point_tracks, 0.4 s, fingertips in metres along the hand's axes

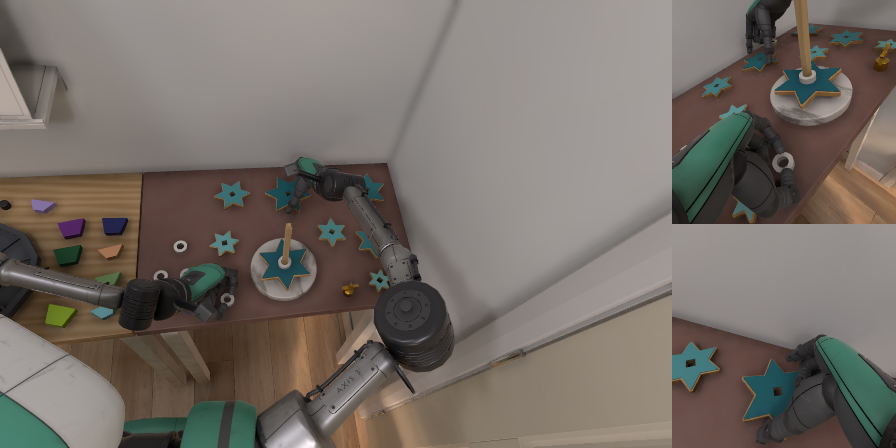R -107 -80 983, -54 44 72, -5 -87 49, 63, tips 15 -6 125, 15 100 126, 6 43 74, -10 40 66, -22 39 59. L -218 157 859, 23 58 78, -29 81 -52, 10, tips 18 -29 107, 19 -63 108, 6 -45 63, -10 -43 56, -22 -41 51. Base. Camera 1667, 15 -49 -86
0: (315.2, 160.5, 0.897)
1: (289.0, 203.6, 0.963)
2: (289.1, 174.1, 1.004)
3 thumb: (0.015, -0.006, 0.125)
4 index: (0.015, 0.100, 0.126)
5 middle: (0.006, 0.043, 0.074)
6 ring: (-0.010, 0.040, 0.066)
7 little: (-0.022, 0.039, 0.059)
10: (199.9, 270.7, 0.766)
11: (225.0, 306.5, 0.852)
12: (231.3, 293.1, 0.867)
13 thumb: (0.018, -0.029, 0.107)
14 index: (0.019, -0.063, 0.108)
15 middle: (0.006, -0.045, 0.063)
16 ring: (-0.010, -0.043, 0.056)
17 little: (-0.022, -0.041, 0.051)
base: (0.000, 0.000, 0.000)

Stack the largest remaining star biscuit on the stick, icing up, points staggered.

0: (313.8, 164.6, 0.911)
1: (287.9, 204.5, 0.979)
2: (288.3, 179.4, 1.015)
3 thumb: (0.015, 0.003, 0.125)
4 index: (0.015, 0.092, 0.126)
6 ring: (-0.010, 0.040, 0.065)
7 little: (-0.021, 0.039, 0.059)
10: (200.1, 270.9, 0.767)
11: (226.2, 304.4, 0.855)
12: (230.3, 295.6, 0.866)
13 thumb: (0.016, -0.032, 0.104)
14 index: (0.019, -0.055, 0.105)
16 ring: (-0.011, -0.043, 0.056)
17 little: (-0.021, -0.041, 0.051)
